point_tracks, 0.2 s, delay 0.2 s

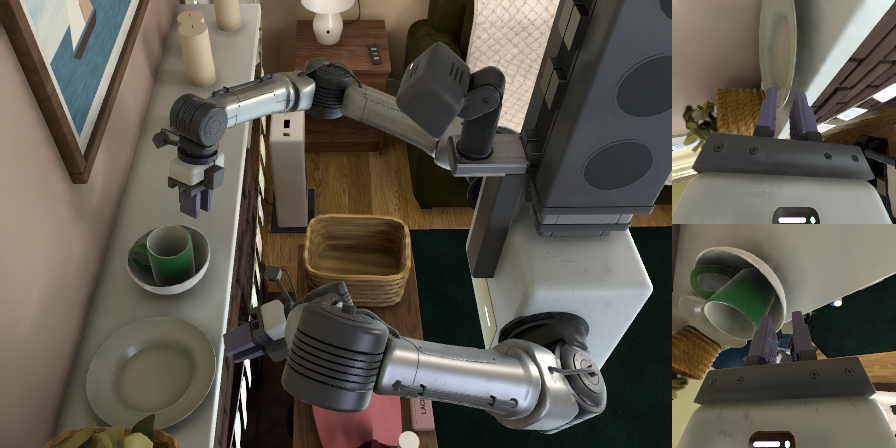R -260 -34 1152, -15 83 54, 46 -42 78, 22. L -166 203 1032, -92 38 11, 33 56 76, 19. Base. Camera 2383, 0 -66 -75
0: (196.8, 146.6, 1.087)
1: (187.3, 209.1, 1.135)
2: (201.8, 200.2, 1.168)
10: (300.6, 319.2, 1.018)
11: (240.0, 350.3, 1.047)
12: (229.4, 340.5, 1.017)
base: (0.000, 0.000, 0.000)

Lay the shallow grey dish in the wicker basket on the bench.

0: (195.1, 169.0, 1.111)
1: (185.9, 229.3, 1.159)
2: (200.1, 220.0, 1.192)
10: (279.1, 330.3, 1.027)
11: (219.5, 360.8, 1.055)
12: (208.4, 351.4, 1.026)
